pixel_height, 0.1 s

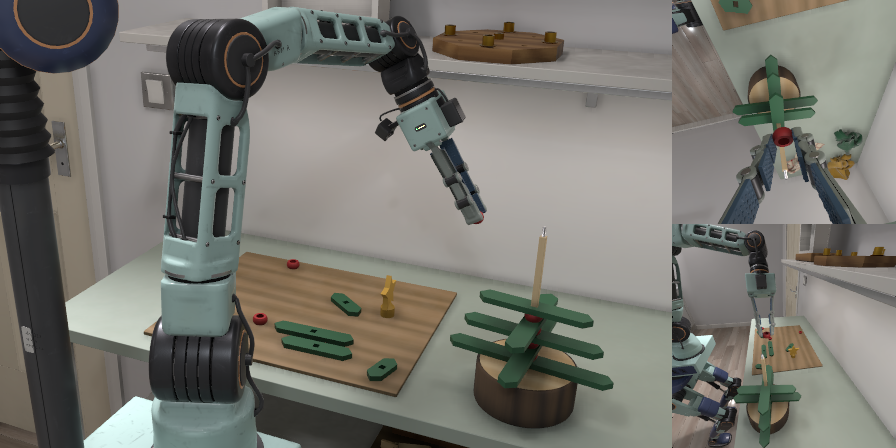R 220 428 1130, 48 86 -18, 34 0 94, 25. Base. Camera 746, 1 38 93, 100 -2 0

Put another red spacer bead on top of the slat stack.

R503199338500504499490
